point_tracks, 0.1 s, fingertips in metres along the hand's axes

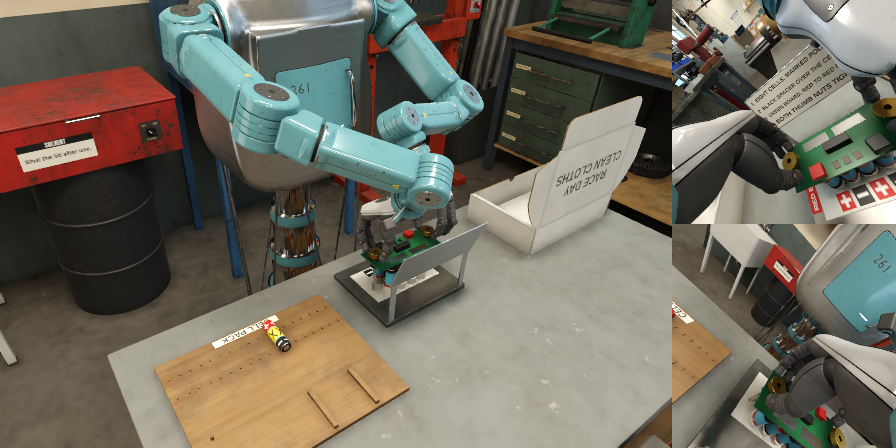R 77 50 966, -1 83 56, -56 -46 68, 28, tips 15 25 124, 24 68 125, 6 69 125. L 190 8 1032, -1 83 55, -73 -38 57, 28, tips 16 -25 124, 24 -68 125, 6 -68 125. Base. Camera 1557, 0 -83 -55
0: (378.6, 195.5, 0.899)
1: (383.0, 255.4, 0.950)
2: (367.5, 242.9, 0.983)
3 thumb: (0.015, 0.025, 0.124)
4 index: (0.024, 0.068, 0.125)
5 middle: (0.006, 0.069, 0.125)
10: (433.7, 175.1, 0.966)
11: (417.4, 222.3, 1.046)
12: (436.8, 231.3, 1.019)
13 thumb: (0.016, -0.025, 0.124)
14 index: (0.024, -0.068, 0.125)
15 middle: (0.006, -0.068, 0.125)
base: (0.000, 0.000, 0.000)

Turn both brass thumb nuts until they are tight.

0: (378.6, 196.0, 0.900)
1: (383.6, 256.2, 0.949)
2: (367.9, 243.8, 0.982)
3 thumb: (0.016, 0.025, 0.124)
5 middle: (0.006, 0.068, 0.125)
10: (433.7, 175.3, 0.966)
11: (417.5, 222.4, 1.046)
12: (436.7, 231.4, 1.019)
